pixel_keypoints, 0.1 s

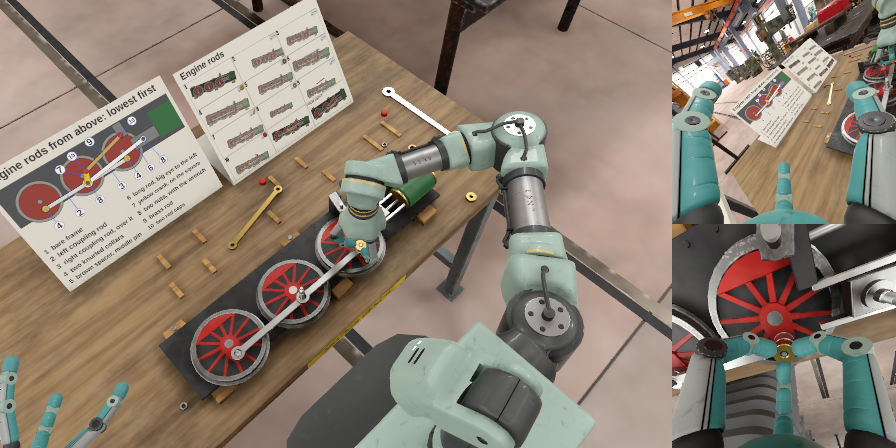R 54 50 1158, 1 54 84, 99 9 -7, 20, tips 0 -17 131, 16 9 132, -15 9 132. L -386 231 751, 7 -80 60, 100 6 -3, 142, tips 0 82 147, 71 -41 147, -71 -41 147. Base. Camera 1071, 0 -54 -84

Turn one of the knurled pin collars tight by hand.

R525487500520528503529538497t500512492i482491487m516490487 L193869499284748500173736500 B500500500
